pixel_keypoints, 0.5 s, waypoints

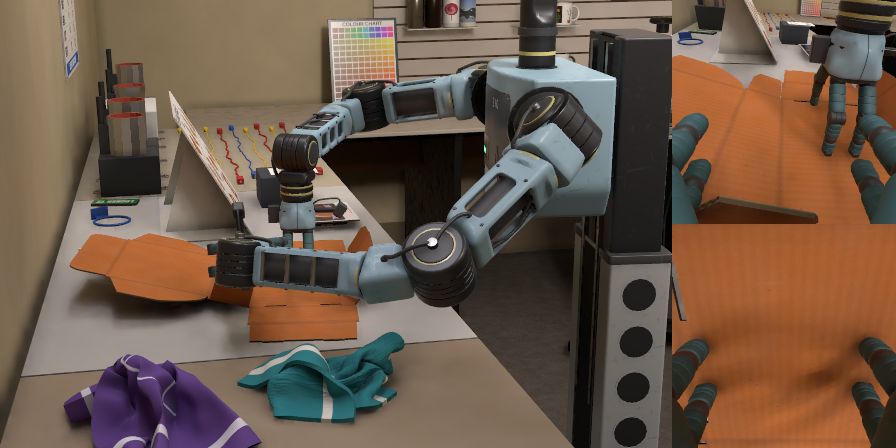R -69 84 1846, 1 97 26, 5 26 -96, 104, tips 18 -60 131, 19 60 131, -19 60 131, -19 -60 131. L -148 54 1694, -2 -2 100, 100 -10 1, 104, tips 19 60 131, 19 -61 131, -19 -64 130, -19 60 131. Base. Camera 575, -2 -97 -26

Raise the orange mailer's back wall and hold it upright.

R460480502462561498462587506t499502502i500497502m500499500r500504502 L439544495475504492407529495i500500500m500506503r500500500 B500501500
